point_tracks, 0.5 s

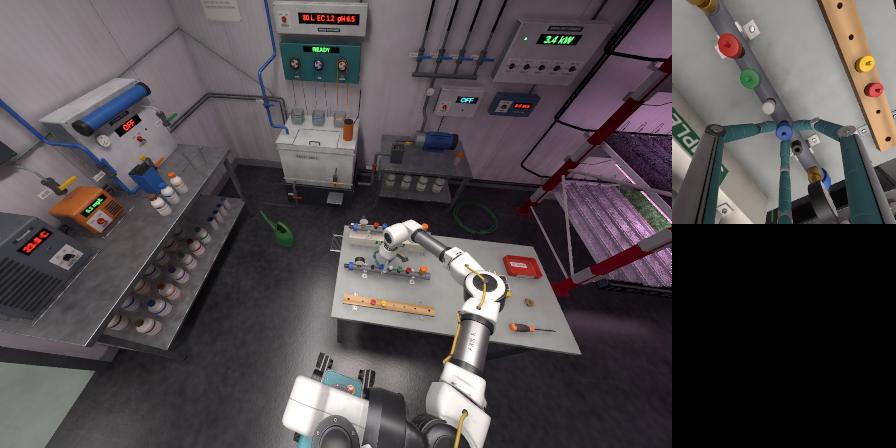R 234 215 1140, -2 59 81, -93 29 -23, 27, tips 0 -20 198, 18 11 199, -15 11 199. Base. Camera 1115, 0 -60 -80
0: (385.7, 253.9, 1.043)
1: (385.0, 263.6, 1.146)
2: (376.9, 266.7, 1.135)
3: (0.000, -0.020, 0.198)
4: (0.018, 0.011, 0.199)
5: (-0.015, 0.011, 0.199)
base: (0.000, 0.000, 0.000)

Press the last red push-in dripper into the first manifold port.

0: (383.0, 266.5, 0.970)
1: (385.1, 274.9, 1.075)
2: (371.6, 280.2, 1.059)
3: (0.000, -0.032, 0.199)
4: (0.028, 0.016, 0.200)
5: (-0.029, 0.017, 0.200)
